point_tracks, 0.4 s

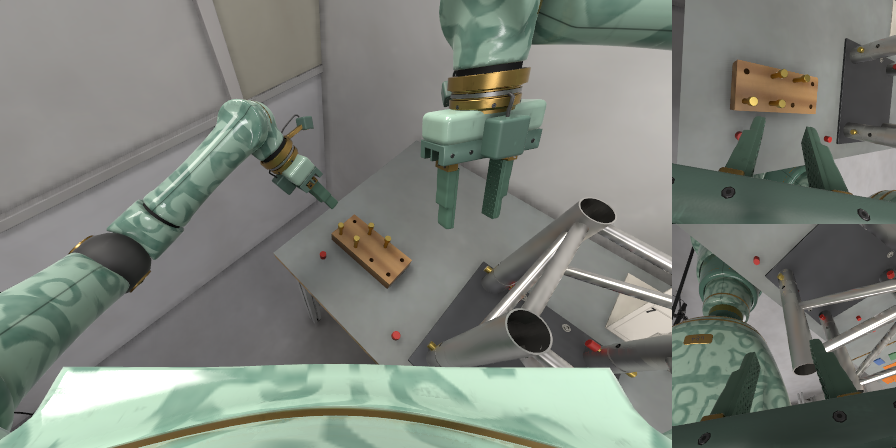R 165 -15 322, 12 88 47, 97 -21 13, 52. L -22 -54 556, 59 52 62, 51 35 -79, 38. Base. Head 0 57. Camera 636, 0 -54 -84
0: (481.6, 106.1, 0.266)
1: (441.7, 217.0, 0.317)
2: (493.6, 205.3, 0.326)
10: (284.9, 160.5, 0.482)
11: (331.4, 201.8, 0.533)
12: (318.3, 194.3, 0.579)
base: (0.000, 0.000, 0.000)
head: (0.002, 0.996)

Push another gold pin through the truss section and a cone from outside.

0: (481.9, 106.2, 0.265)
1: (441.9, 217.1, 0.317)
2: (493.7, 205.5, 0.326)
10: (332.3, 191.5, 0.506)
11: (364.2, 220.5, 0.590)
12: (350.5, 204.0, 0.621)
base: (0.000, 0.000, 0.001)
